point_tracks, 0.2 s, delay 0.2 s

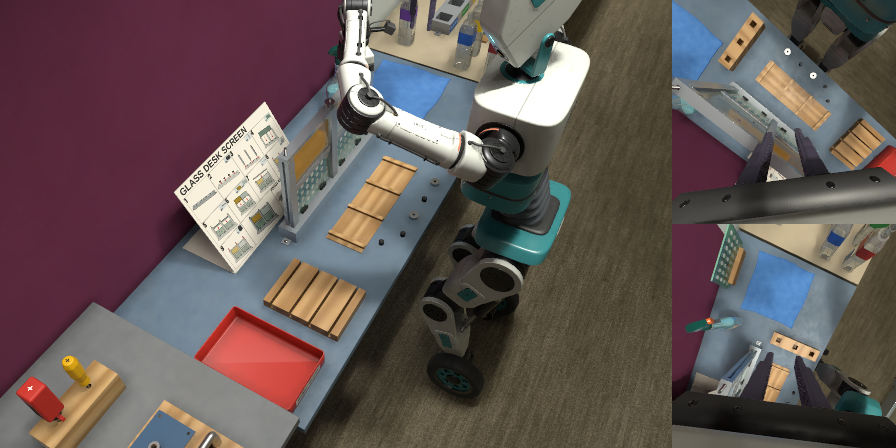R 255 -599 1780, 1 64 77, 97 19 -17, 39. L 51 -343 1592, 1 64 77, 33 72 -60, 39. Base. Camera 2108, -1 -64 -77
0: (424.3, -14.5, 1.688)
1: (410.2, 22.1, 1.785)
2: (429.7, 24.7, 1.775)
10: (354.8, 56.9, 1.500)
11: (357.9, 101.8, 1.574)
12: (350.1, 88.6, 1.610)
base: (0.000, 0.000, 0.000)

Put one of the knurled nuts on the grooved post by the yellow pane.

0: (423.5, -14.4, 1.690)
1: (409.6, 22.2, 1.787)
2: (429.0, 24.8, 1.777)
10: (353.9, 57.2, 1.502)
11: (357.1, 101.9, 1.576)
12: (349.3, 88.8, 1.612)
base: (-0.027, 0.000, -0.001)
